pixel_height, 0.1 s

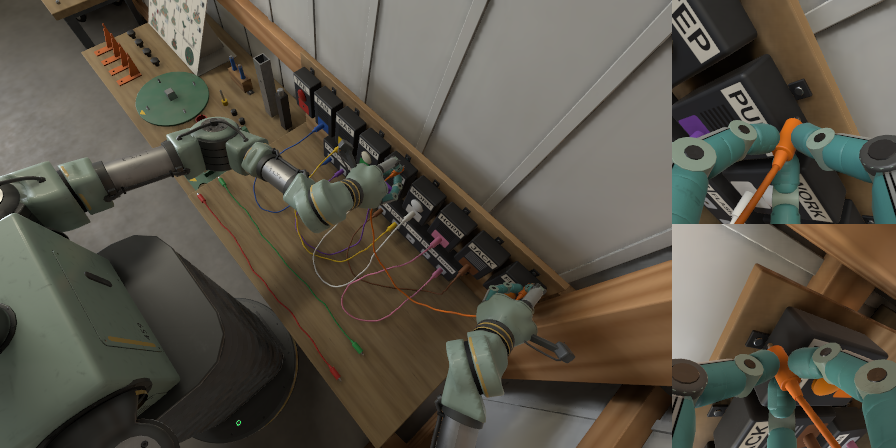R 374 622 137, 69 46 56, -36 89 -28, 8, tips 0 -12 144, 11 5 144, -11 4 144. L 142 622 402, 67 45 59, 33 -89 31, 9, tips 0 14 146, 11 -6 146, -11 -5 145. Base. Camera 894, 2 91 41, 100 -2 0

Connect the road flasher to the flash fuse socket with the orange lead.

R517298275500499499515t500524484i468483472m532484472 L383192262494500494491t500487493i484511489m516509490 B500500500
